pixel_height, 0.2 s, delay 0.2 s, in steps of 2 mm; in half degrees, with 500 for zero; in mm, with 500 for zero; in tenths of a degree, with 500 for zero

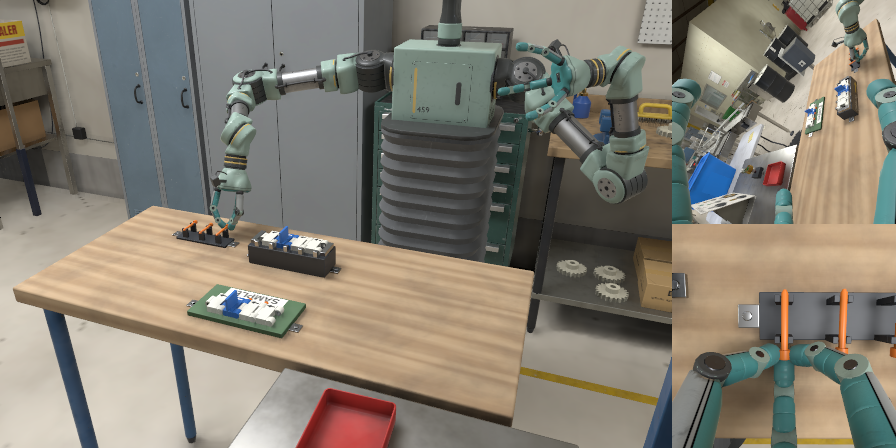R -288 636 1333, -13 93 -33, -64 18 75, 3, tips 0 -12 146, 10 7 146, -3 2 144. L 392 250 1212, -98 12 -15, -10 37 93, 142, tips 0 82 147, 71 -41 147, -71 -41 147. Base. Camera 1571, 0 43 90, 100 1 0

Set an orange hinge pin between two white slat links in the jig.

R233217477500500500497t500509496i489492493m508495495 L518084660 B500500500
